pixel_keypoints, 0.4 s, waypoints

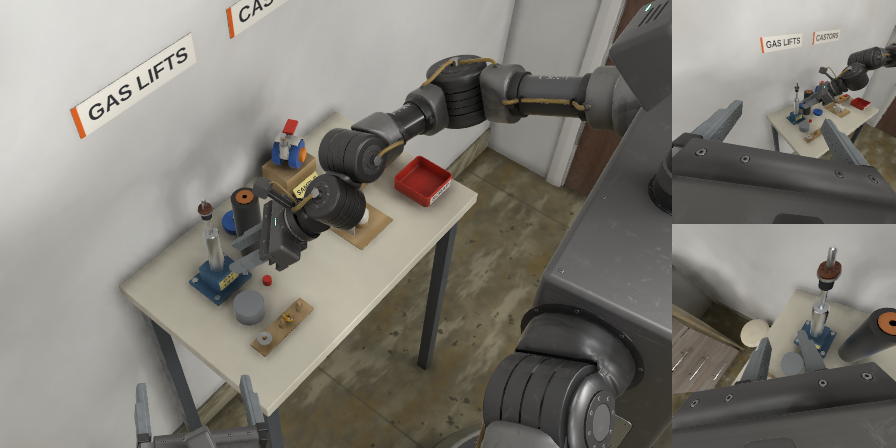R -160 52 1257, -76 41 51, 0 -78 63, 38. L -165 196 885, -27 -61 75, 94 -1 33, 110. Camera 1179, -1 -63 -78

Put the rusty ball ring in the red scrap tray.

R429417468373475478383436478 L374870500
